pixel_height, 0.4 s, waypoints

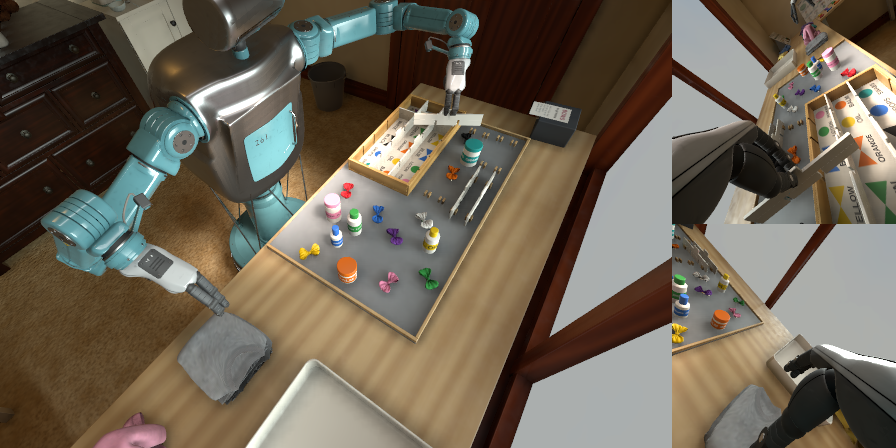R -298 551 252, 0 100 0, 90 0 -44, 96, tips 15 -12 123, 21 106 124, 4 106 125. L 300 614 857, 4 100 -5, 12 4 99, 0, tips 15 -39 124, 22 -53 125, 4 -55 125. Base. Camera 763, -5 81 59, 100 7 0

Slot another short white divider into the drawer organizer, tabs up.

R196292212500500500500t500500500 L414111124498558501500t502484494i499511495m500505497 B500500500
